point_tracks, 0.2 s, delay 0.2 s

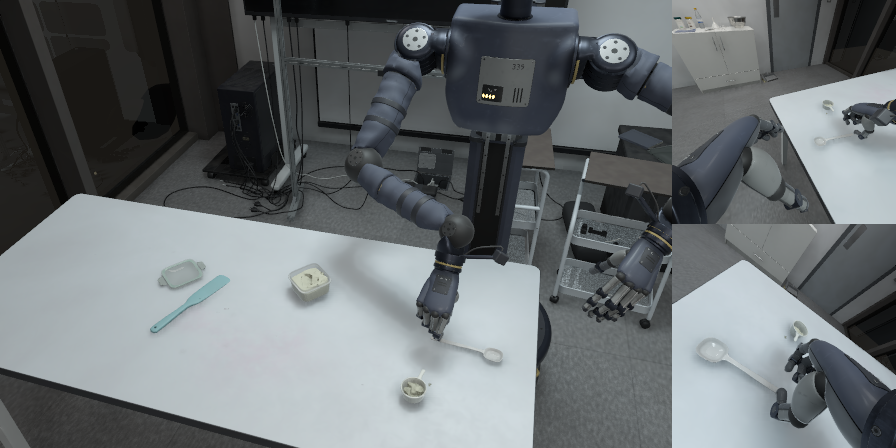R 231 233 1243, 4 81 59, -44 54 -72, 15, tips 17 26 106, 17 68 107, 6 44 74, -10 40 66, -21 39 59. L 510 129 1134, -50 53 69, 39 -57 72, 96, tips 15 13 123, 21 -105 124, 4 -106 126, -13 -107 122, -28 -103 103. Camera 964, -4 -81 -59
0: (445.1, 289.0, 1.172)
1: (443.5, 324.3, 1.255)
2: (438.6, 335.2, 1.230)
3: (0.017, 0.026, 0.106)
4: (0.017, 0.068, 0.107)
5: (0.006, 0.044, 0.074)
6: (-0.010, 0.040, 0.066)
7: (-0.021, 0.039, 0.059)
10: (644.1, 258.6, 1.052)
11: (593.3, 269.5, 1.176)
12: (589.3, 307.5, 1.092)
13: (0.015, 0.013, 0.123)
14: (0.021, -0.105, 0.124)
15: (0.004, -0.106, 0.126)
16: (-0.013, -0.107, 0.122)
17: (-0.028, -0.103, 0.103)

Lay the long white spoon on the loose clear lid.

0: (442.5, 298.2, 1.192)
1: (441.0, 332.3, 1.275)
2: (436.3, 343.3, 1.250)
5: (0.006, 0.043, 0.074)
6: (-0.010, 0.041, 0.066)
7: (-0.021, 0.039, 0.060)
10: (643.9, 258.5, 1.052)
11: (593.2, 269.5, 1.176)
12: (589.2, 307.4, 1.092)
14: (0.021, -0.105, 0.125)
16: (-0.013, -0.106, 0.122)
17: (-0.028, -0.104, 0.102)
